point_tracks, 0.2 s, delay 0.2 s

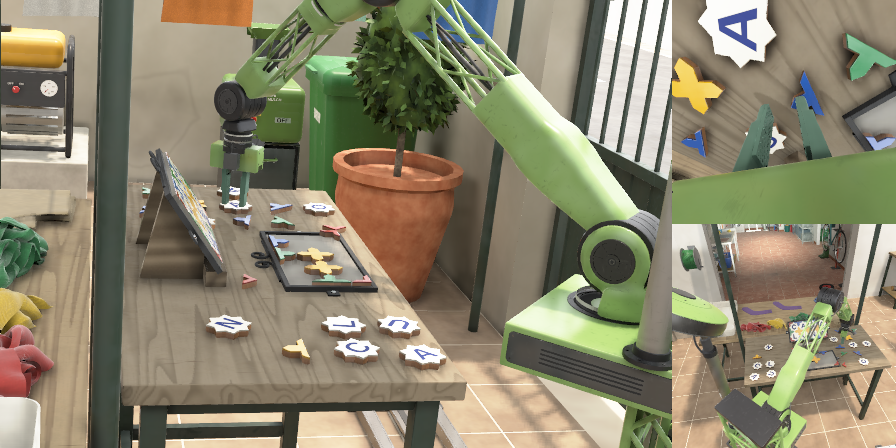R -231 -42 2333, -9 95 29, 96 15 -21, 30. Base. Camera 699, 9 -95 -29
0: (236.1, 152.5, 2.298)
1: (222.4, 202.5, 2.338)
2: (243.4, 205.9, 2.328)
base: (0.000, 0.000, 0.000)

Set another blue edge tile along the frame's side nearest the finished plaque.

0: (191.6, 147.1, 2.311)
1: (177.9, 198.5, 2.339)
2: (200.0, 198.6, 2.354)
